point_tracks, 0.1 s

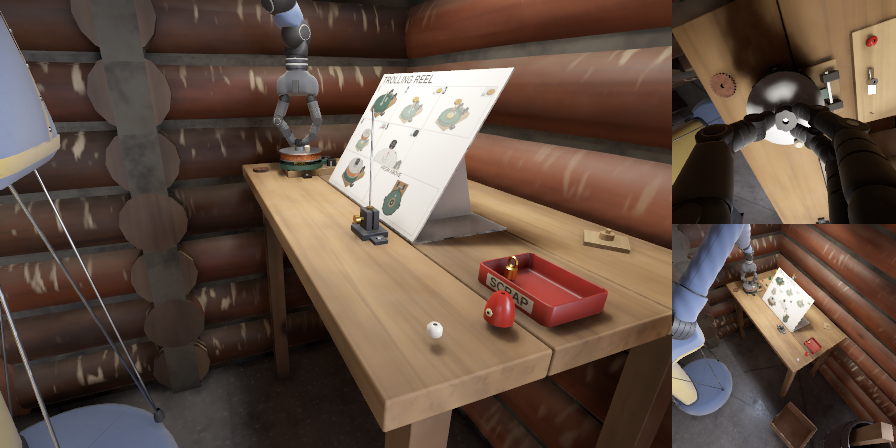R -104 -242 1026, 0 93 35, 100 1 -2, 18, tips 0 -22 176, 15 20 178, -15 19 178. Base. Camera 1083, 0 -93 -36
0: (296.8, 92.1, 0.983)
1: (291.5, 137.2, 1.026)
2: (305.0, 137.3, 1.025)
3: (0.000, -0.022, 0.176)
4: (0.015, 0.020, 0.178)
5: (-0.015, 0.019, 0.178)
base: (0.000, 0.000, 0.000)

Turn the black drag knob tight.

0: (296.8, 91.8, 0.984)
1: (294.5, 136.6, 1.031)
2: (301.8, 137.0, 1.024)
3: (0.000, 0.001, 0.165)
4: (0.015, 0.002, 0.170)
5: (-0.015, 0.002, 0.171)
